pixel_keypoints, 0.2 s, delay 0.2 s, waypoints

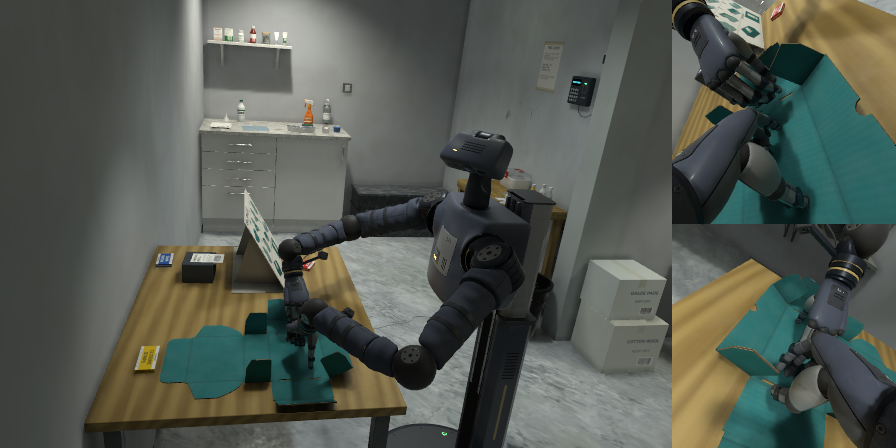R -94 297 1568, 10 92 37, 16 35 -92, 19, tips 15 30 124, 23 64 125, 4 64 126, -13 64 121, -28 65 110. L -89 370 1465, -8 93 35, 33 35 -87, 69, tips 15 12 123, 16 -101 125, 6 -43 75, -10 -40 66, -21 -39 60. Base. Camera 861, 8 -94 -34

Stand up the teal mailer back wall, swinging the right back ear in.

R454590499458635502459647497t500500500i498500500m501500500r500500500l500502500 L471641501472706505465684497t499495501i500510502m500500501r500500500l500499500 B500500500
